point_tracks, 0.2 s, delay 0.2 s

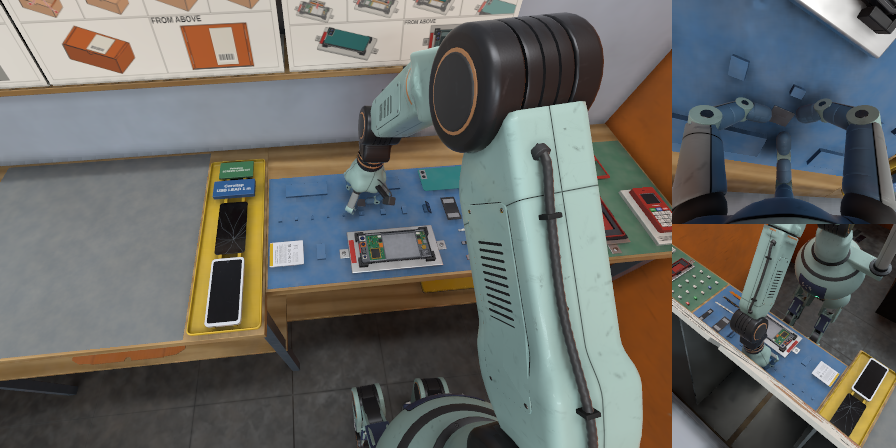R 58 -56 818, -11 53 84, -99 -4 -10, 31, tips 0 -24 132, 20 12 133, -20 11 132. Base. Camera 1488, 0 -53 -85
0: (366.2, 170.4, 0.717)
1: (367.0, 201.9, 0.821)
2: (347.7, 200.9, 0.816)
3: (0.000, -0.024, 0.132)
4: (0.020, 0.012, 0.133)
5: (-0.020, 0.011, 0.132)
base: (0.000, 0.000, 0.000)

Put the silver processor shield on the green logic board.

0: (364.5, 164.7, 0.701)
1: (369.5, 197.3, 0.804)
2: (349.5, 197.2, 0.802)
3: (0.000, -0.024, 0.133)
4: (0.020, 0.011, 0.132)
5: (-0.021, 0.012, 0.132)
